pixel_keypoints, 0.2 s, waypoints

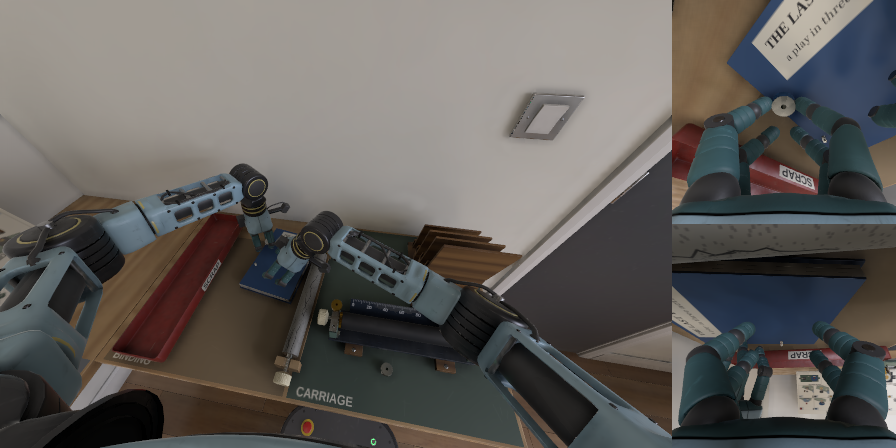R -152 111 615, -57 43 70, -27 71 -65, 59, tips 18 -38 131, 19 37 130, -19 38 131, -19 -38 131. L -220 56 693, -7 70 71, 46 66 -60, 22, tips 19 18 132, 19 -20 132, -19 -13 131, -19 15 131. Base. Camera 586, 0 -68 -74

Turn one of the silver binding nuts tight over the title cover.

R463537501447545496437577505t500501500m500500500r500500500 L419483502426531509425523493t500475488i500537480m500531481r500469482 B500500499
